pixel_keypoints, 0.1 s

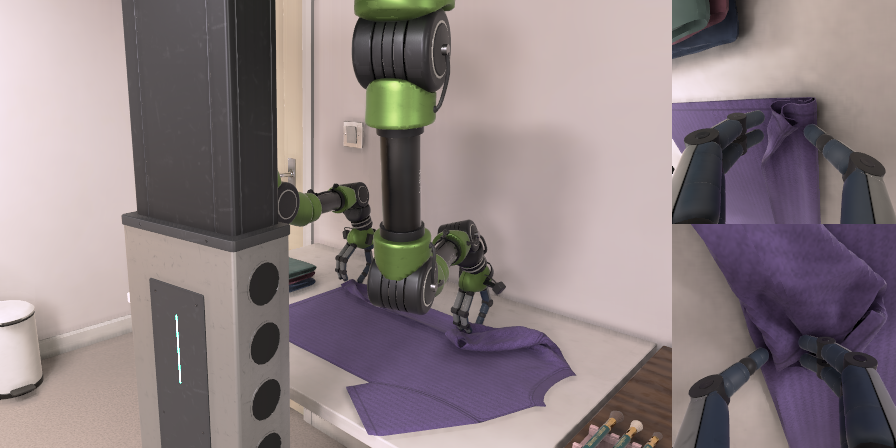R 327 237 1359, -1 97 25, -80 14 -59, 33, tips 0 -26 146, 12 24 147, -12 25 147. L 47 152 1638, -25 97 -1, 81 21 55, 43, tips 0 31 146, 12 -29 147, -12 -30 147. Base. Camera 590, 1 -97 -25

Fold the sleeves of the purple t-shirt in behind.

R638575500640643498628650502t500503499i500498499m500497499 L525518498524580500505575497i500500500m500501500 B500500500
